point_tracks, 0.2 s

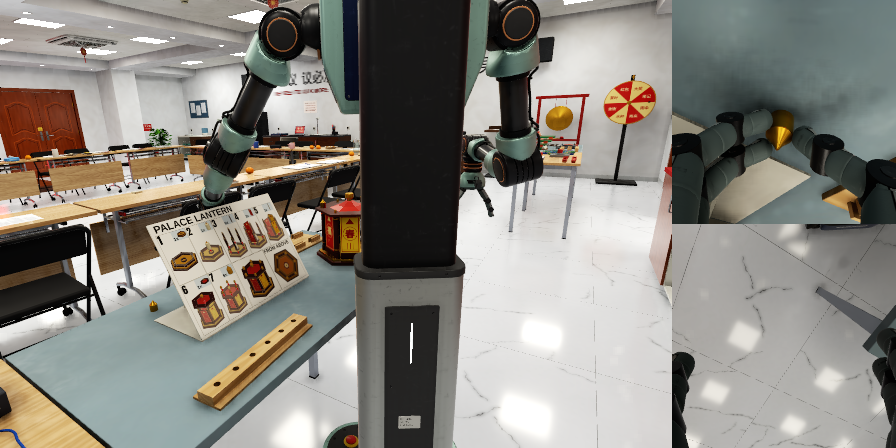R 465 -36 1304, 3 96 27, -100 3 1, 126, tips 0 -75 146, 12 74 147, -12 74 147. L -329 138 1281, 34 91 24, 0 -25 97, 13, tips 0 14 143, 12 -16 145, -12 -16 144. Base. Camera 1249, -3 -96 -28
0: (470.8, 178.3, 1.271)
1: (489.6, 211.9, 1.303)
2: (447.5, 213.2, 1.305)
3: (0.000, -0.075, 0.146)
4: (0.012, 0.074, 0.147)
5: (-0.012, 0.074, 0.147)
10: (224.3, 231.6, 1.252)
11: (239.9, 261.6, 1.297)
12: (237.5, 265.1, 1.264)
13: (0.000, 0.014, 0.143)
14: (0.012, -0.016, 0.145)
15: (-0.012, -0.016, 0.144)
base: (0.000, 0.000, 0.000)

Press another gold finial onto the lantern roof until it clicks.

0: (470.8, 178.3, 1.271)
1: (489.6, 211.9, 1.303)
2: (447.5, 213.2, 1.304)
10: (224.2, 231.5, 1.252)
11: (240.1, 261.1, 1.301)
12: (237.0, 265.6, 1.259)
13: (0.000, 0.023, 0.146)
14: (0.012, -0.021, 0.147)
15: (-0.012, -0.020, 0.146)
